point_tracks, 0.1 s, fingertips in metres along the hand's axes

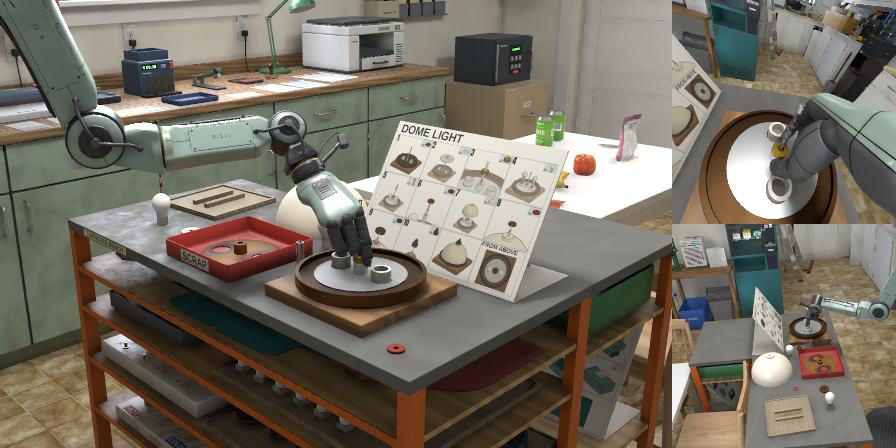R 43 54 1484, 32 85 41, 38 29 -88, 22, tips 19 27 149, 20 85 150, 8 52 89, -13 48 80. Base. Camera 606, -1 -95 -31
0: (338.0, 195.9, 1.434)
1: (353.7, 248.2, 1.502)
2: (362.8, 255.5, 1.465)
3 thumb: (0.019, 0.027, 0.149)
4 index: (0.020, 0.085, 0.150)
5 middle: (0.008, 0.052, 0.089)
6 ring: (-0.013, 0.048, 0.080)
base: (0.000, 0.000, 0.000)

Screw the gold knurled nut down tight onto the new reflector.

0: (340.5, 197.8, 1.425)
1: (351.5, 248.8, 1.500)
2: (365.6, 255.1, 1.467)
4 index: (0.019, 0.085, 0.150)
5 middle: (0.008, 0.052, 0.090)
6 ring: (-0.013, 0.049, 0.080)
